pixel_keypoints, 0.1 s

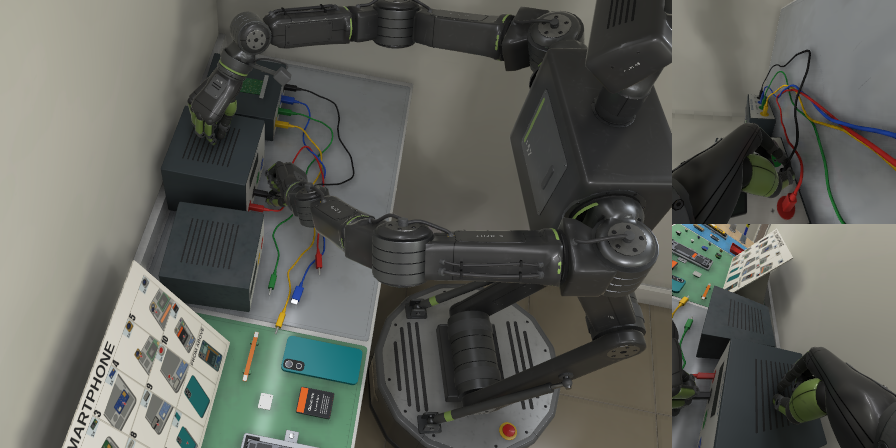R -238 -175 1493, -12 57 81, -63 58 -51, 0, tips 16 36 124, 16 56 126, 7 44 74, -10 40 66, -21 39 60. L -135 -59 1581, -65 27 71, -21 83 -51, 0, tips 15 -37 124, 16 -56 126, 6 -44 69, -10 -40 60, -21 -40 55. Base. Camera 1345, 8 -54 -84

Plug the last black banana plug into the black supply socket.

R381317512385375512378382512t499502500i500500500m500500500r500500500l501500499 L470430500434466498437448502t500508500i499491499m500500504r500500504l500501503 B500500500
